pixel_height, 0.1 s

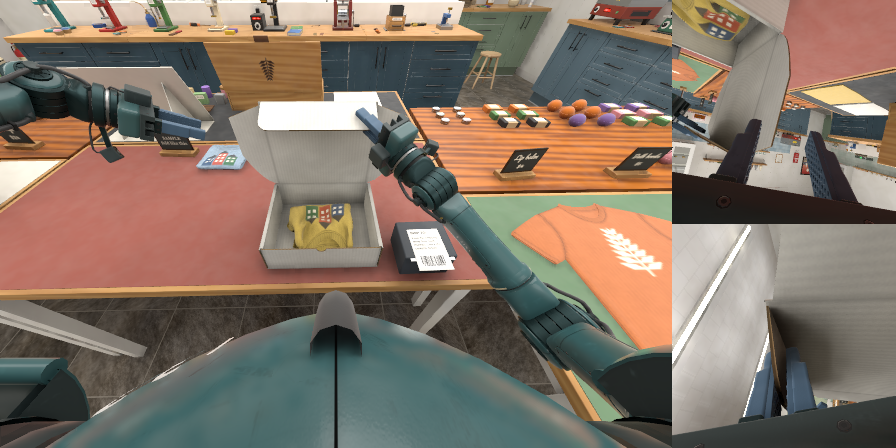R 54 204 473, -59 -29 75, -3 94 34, 7. L -302 228 475, 74 50 45, -51 -1 86, 43. Base. Head 0 49. Camera 502, 0 75 66, 100 0 0

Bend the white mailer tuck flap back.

R361120288511501500501 L196128273 B500500500
